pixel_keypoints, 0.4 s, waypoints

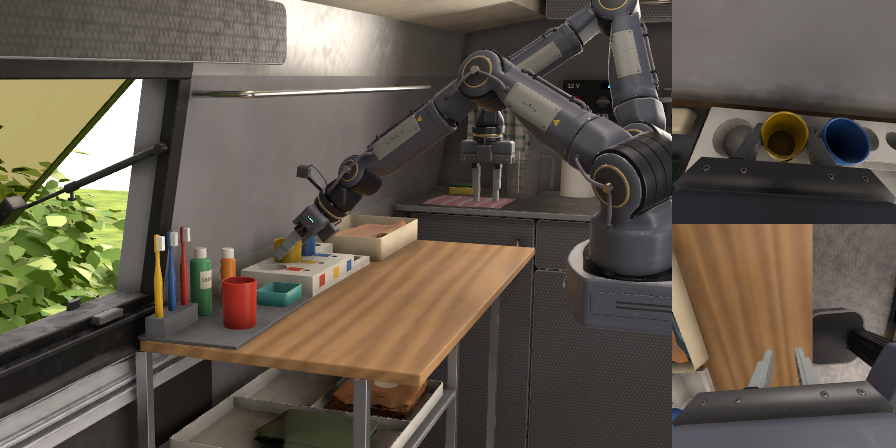R 329 -61 2000, 0 99 16, 94 6 -34, 30. L -100 53 1852, -67 66 35, 35 -15 93, 56. Base. Camera 1239, 0 -99 -16

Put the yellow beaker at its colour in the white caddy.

R650375499637456500659458500 L489479499459531504440543496 B500500500
